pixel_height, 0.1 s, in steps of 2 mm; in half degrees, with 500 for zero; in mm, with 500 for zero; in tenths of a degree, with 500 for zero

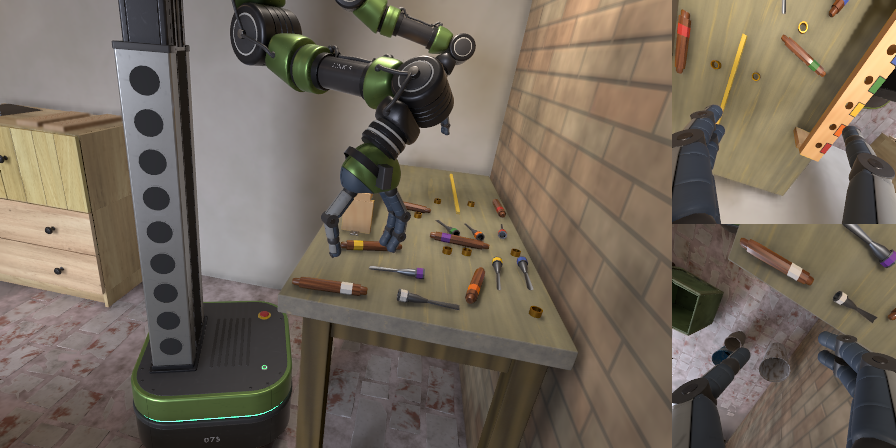R 64 268 557, 1 100 -1, 91 -1 41, 75, tips 0 -47 146, 12 45 147, -12 45 147. L 277 193 1226, 0 100 0, -99 0 -16, 126, tips 0 75 145, 12 -74 147, -12 -74 147. Base. Camera 1181, 3 39 92, 100 -8 0

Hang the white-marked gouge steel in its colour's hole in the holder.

R370247450499475499480t500511500i500488500m500488500 L422127494500500500500
